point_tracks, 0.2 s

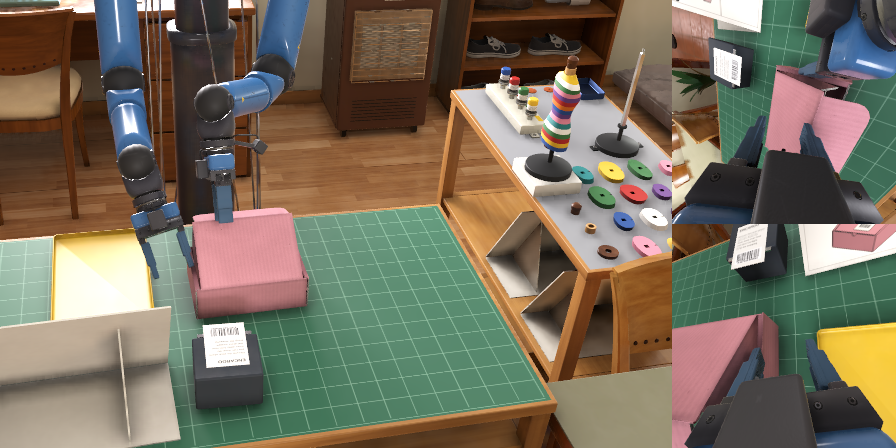R -329 87 1786, 33 94 -3, -92 31 -23, 61. L -224 -16 1773, 7 99 11, -25 -9 97, 50. Base. Camera 1190, 6 -82 -57
0: (152.3, 209.9, 1.790)
1: (190.7, 259.7, 1.795)
2: (152.1, 272.7, 1.776)
10: (217.5, 154.7, 1.761)
11: (220.6, 213.5, 1.807)
12: (225.0, 216.2, 1.740)
base: (0.000, 0.000, 0.000)

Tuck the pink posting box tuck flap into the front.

0: (153.6, 214.2, 1.794)
1: (190.6, 264.9, 1.800)
2: (152.0, 276.9, 1.781)
10: (215.8, 154.8, 1.782)
11: (218.7, 212.5, 1.830)
12: (223.0, 215.7, 1.763)
